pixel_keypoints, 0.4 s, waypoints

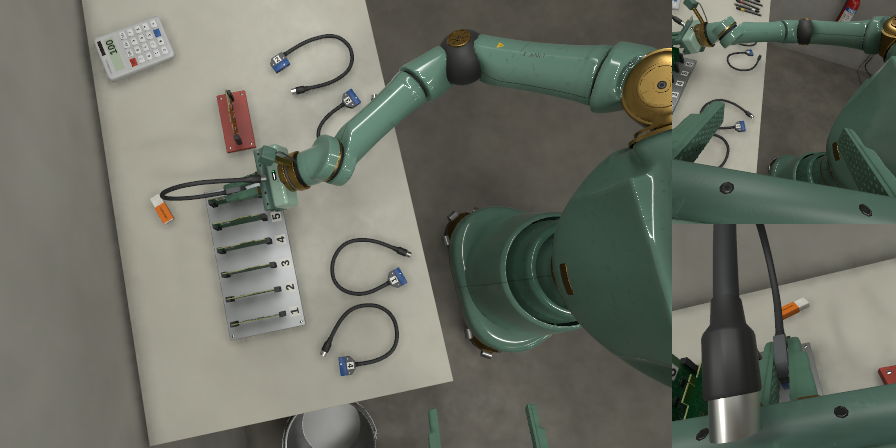R -193 -59 957, -89 24 39, -20 -97 12, 10. L 184 244 644, -1 -81 59, 99 -9 -12, 110. Camera 1028, -1 -13 -99

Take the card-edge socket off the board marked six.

R452424499398458497396442496 L664903499698783500593791499
